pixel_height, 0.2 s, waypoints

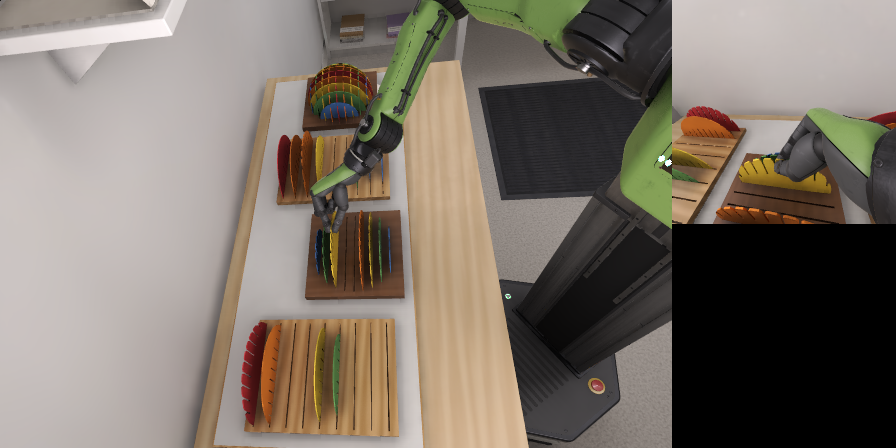R -120 722 446, -8 79 -61, -99 3 16, 0, tips 15 38 124, 17 50 125, 6 44 66, -10 41 59. Base. Camera 843, -13 84 53, 99 15 0

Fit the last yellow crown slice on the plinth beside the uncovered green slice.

R329226121500500500500t501508498i500498499m500500500r500500500 B500500500
